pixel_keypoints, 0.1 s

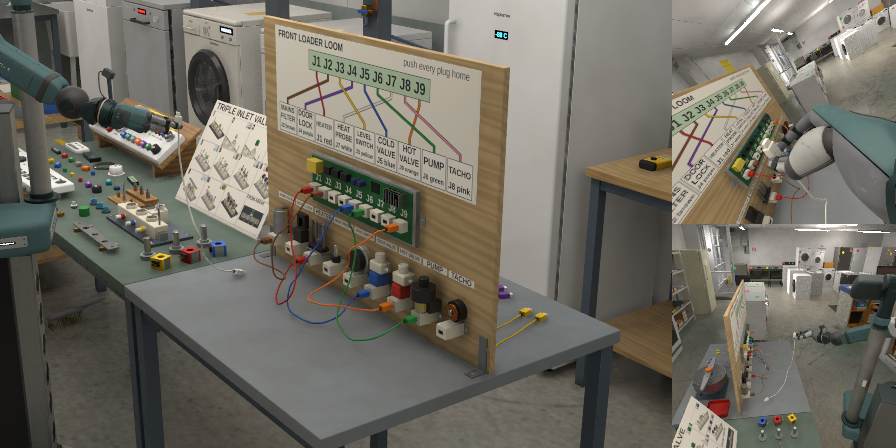R -371 -228 2344, 84 13 53, 47 32 -82, 5, tips 16 32 124, 16 60 125, 7 45 63. Base. Camera 995, -1 -94 -33

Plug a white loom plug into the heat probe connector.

R289364497337381494339384496t502516495i502484494m500500500 B500500500
